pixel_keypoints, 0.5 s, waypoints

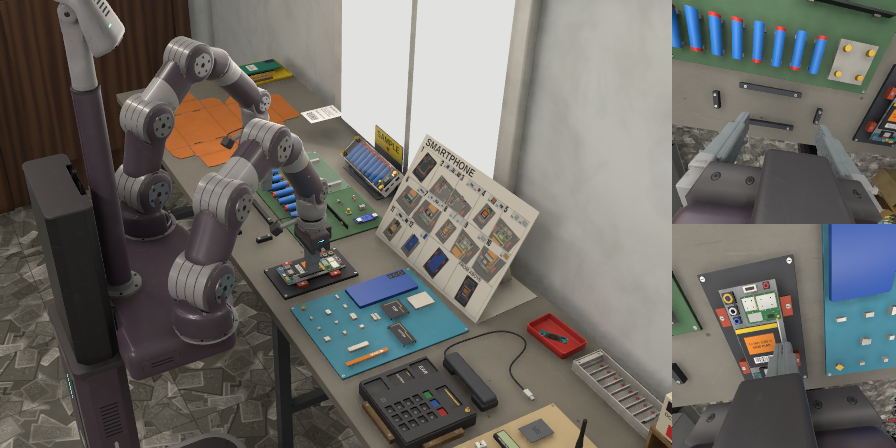R -58 104 2130, 0 82 57, 48 51 -72, 0. L -204 -126 2298, -1 82 57, 46 51 -72, 94. Base. Camera 1354, 0 -82 -58

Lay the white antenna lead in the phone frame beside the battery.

R475509504474565504477572504 L420368500431443500414412500 B500500500
